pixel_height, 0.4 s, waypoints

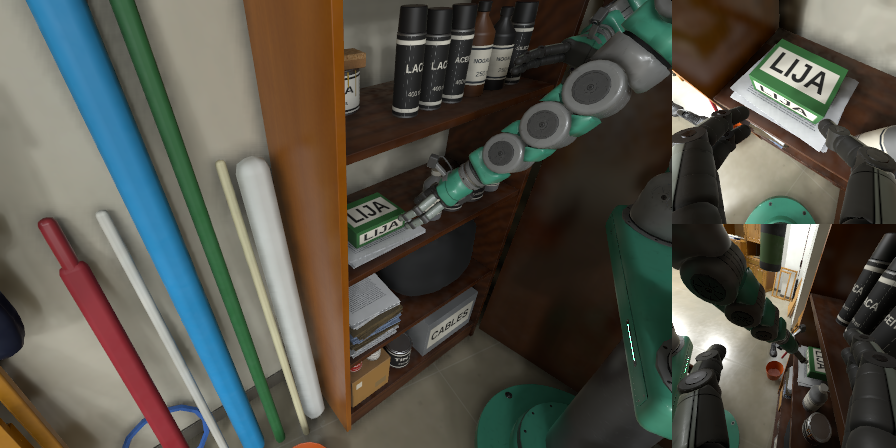R 428 201 725, -76 30 -58, -64 -22 73, 126, tips 0 -75 146, 12 74 147, -12 74 147. L 165 465 656, -61 73 31, 46 0 89, 76, tips 0 47 146, 12 -46 147, -12 -46 147. Camera 950, -2 61 79, 100 4 0

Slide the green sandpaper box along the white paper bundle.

R551078749 L404220416508511513499t500500500i500499500m500499500
